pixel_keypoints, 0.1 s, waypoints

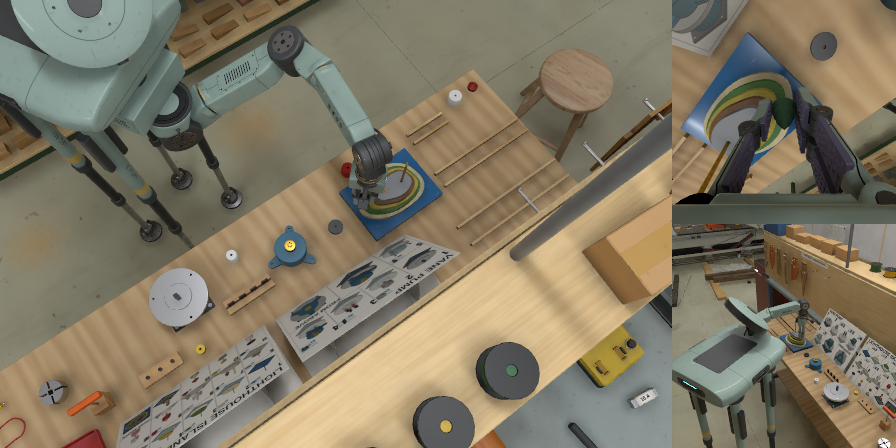R 74 -73 1374, -1 32 95, -98 -18 5, 25. Base. Camera 1412, 1 -32 -95

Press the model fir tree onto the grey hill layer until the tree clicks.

R536416506539444507526447504 B500500500
